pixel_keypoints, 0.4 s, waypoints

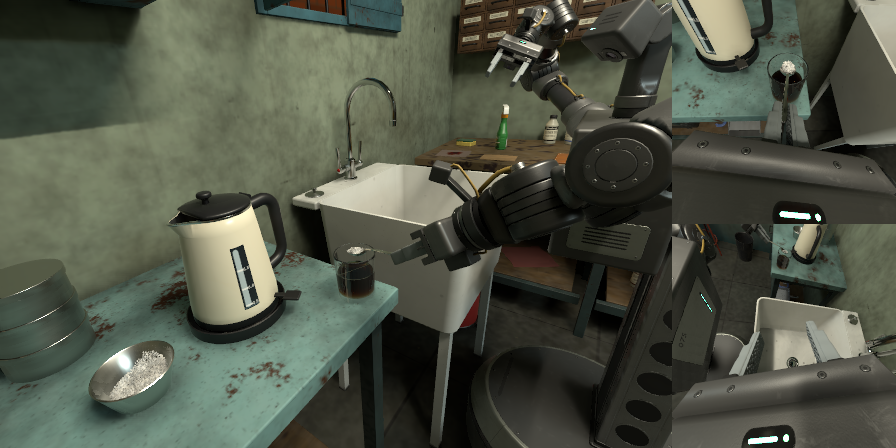R 453 -403 860, -56 80 -21, -82 -50 27, 60. L 108 51 509, -55 36 75, 75 -18 64, 8. Camera 651, -8 -91 -40

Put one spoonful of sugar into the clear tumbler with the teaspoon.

R682234500 L605456519562525501553530508
